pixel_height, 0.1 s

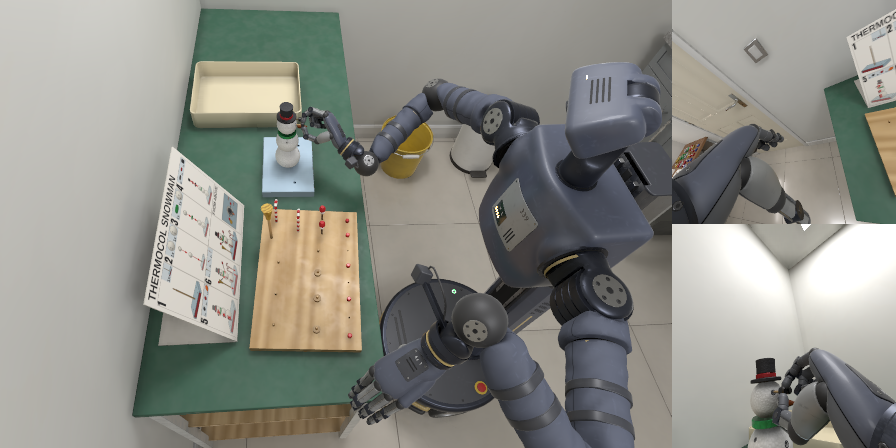R -37 885 910, -97 18 19, -3 -79 62, 1, tips 18 34 106, 19 57 108, 7 44 67, -10 42 60, -22 40 54. L 139 740 170, 0 100 0, 88 0 48, 96, tips 15 12 123, 21 -106 124, 4 -106 125, -13 -107 122, -28 -104 102. Base. Camera 1090, 6 84 54, 100 -7 0

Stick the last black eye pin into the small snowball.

R298123205500500500499t500501499i501497498m500500499l500500500
